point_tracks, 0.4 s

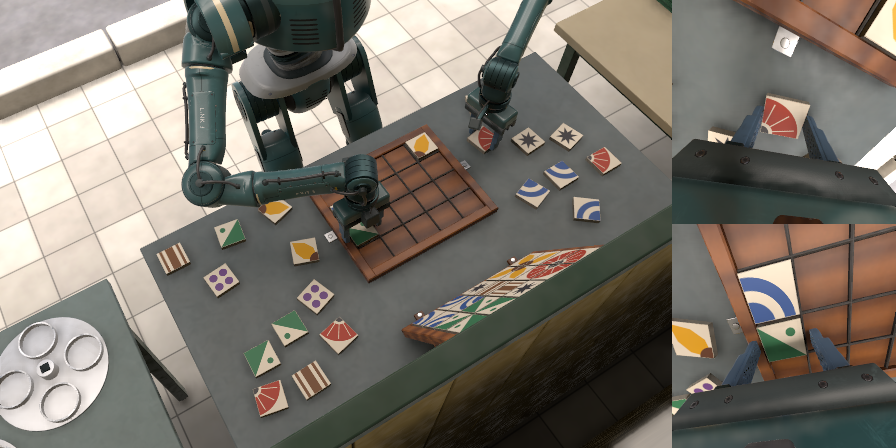R 56 9 1364, 4 49 87, 86 -46 22, 70. L 352 -208 1490, 4 50 87, -66 -64 40, 55. Base. Camera 1220, -3 -50 -87
0: (360.5, 198.1, 1.260)
1: (342.9, 236.8, 1.354)
2: (378.1, 217.6, 1.374)
10: (492.0, 101.9, 1.386)
11: (471.2, 126.4, 1.504)
12: (495.0, 144.8, 1.475)
base: (0.000, 0.000, 0.000)

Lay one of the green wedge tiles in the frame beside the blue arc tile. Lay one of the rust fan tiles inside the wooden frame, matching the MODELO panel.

0: (345.1, 188.0, 1.247)
1: (329.2, 228.8, 1.340)
2: (363.4, 207.7, 1.363)
10: (486.4, 99.0, 1.342)
11: (467.4, 125.5, 1.459)
12: (487.8, 142.5, 1.432)
